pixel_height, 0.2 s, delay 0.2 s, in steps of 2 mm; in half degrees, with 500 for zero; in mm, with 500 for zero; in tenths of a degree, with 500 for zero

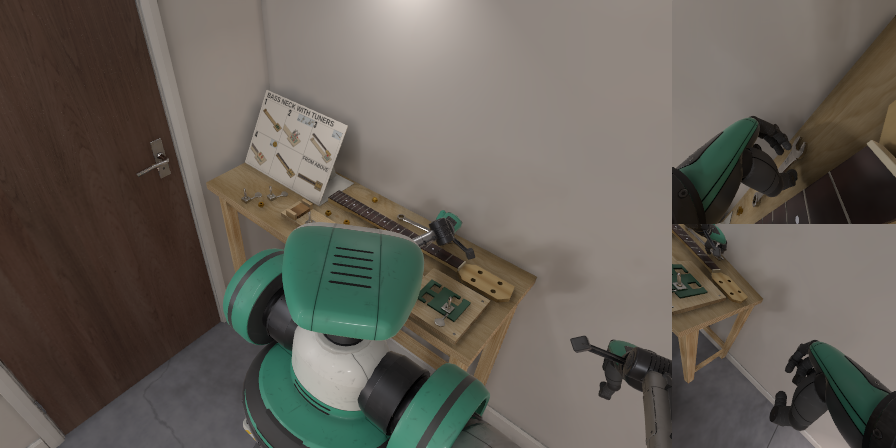R 525 821 482, 0 100 0, 49 0 87, 18, tips 17 24 106, 17 70 108, 7 43 74, -10 41 66, -21 39 59. L 347 1002 1101, -12 89 44, -66 26 -71, 29, tips 15 -24 124, 24 -68 125, 6 -69 125, -10 -41 66, -21 -39 60. Base. Camera 1890, 0 65 76, 100 0 0

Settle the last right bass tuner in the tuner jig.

R603379534500500500501t500500500i501500500m500500500r500500500l500500500 L443234448500500500499t500500500i500500500m500500500r500500500l501501500
